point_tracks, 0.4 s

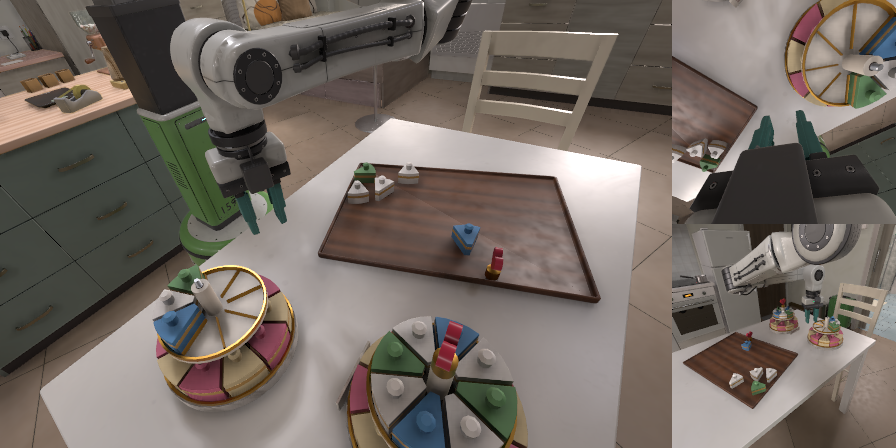R -108 -9 480, 9 75 66, -87 38 -31, 34. Base. Camera 484, -10 -74 -66
0: (242.9, 147.0, 0.401)
1: (281.5, 210.8, 0.489)
2: (248.6, 223.9, 0.472)
base: (0.000, 0.000, 0.000)

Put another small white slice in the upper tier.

0: (309.2, 137.2, 0.454)
1: (335.0, 198.3, 0.537)
2: (304.5, 205.2, 0.531)
